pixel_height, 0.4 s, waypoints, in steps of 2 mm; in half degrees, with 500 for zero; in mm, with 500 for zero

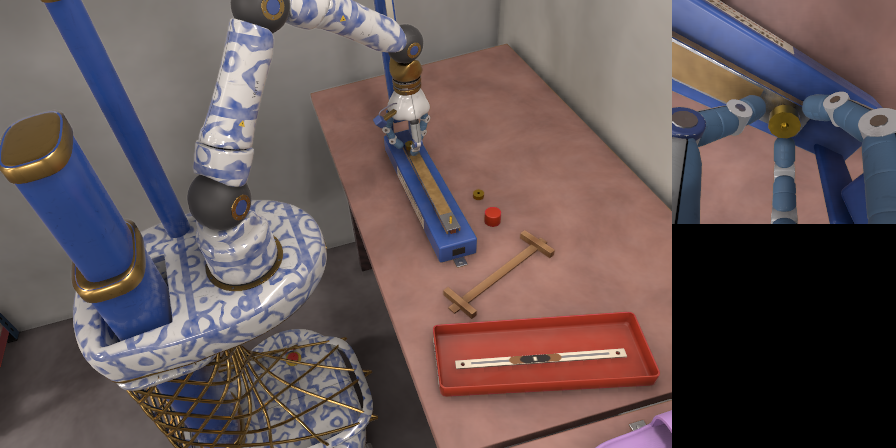R 56 802 1029, 0 100 0, -23 0 97, 33, tips 0 -24 146, 21 12 146, -21 13 146. Camera 1662, -10 71 70, 99 15 0

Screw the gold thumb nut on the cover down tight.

R410143430500463500501t500500500i500500500m499500500
